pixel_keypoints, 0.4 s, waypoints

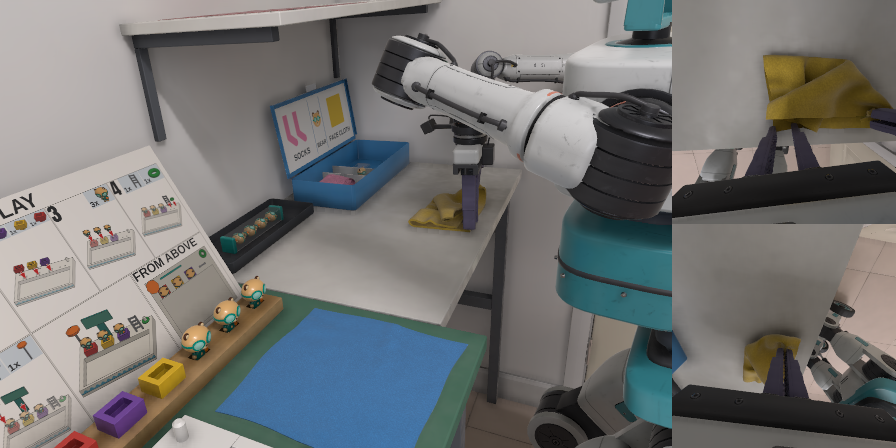R 313 -98 1172, -11 99 4, 89 12 -44, 4. L 279 -9 1063, 11 92 38, 36 -39 84, 27. Base. Camera 459, -8 -91 -40

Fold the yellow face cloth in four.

R641357500631434499638435501 L632416505634493501631503509 B500500500
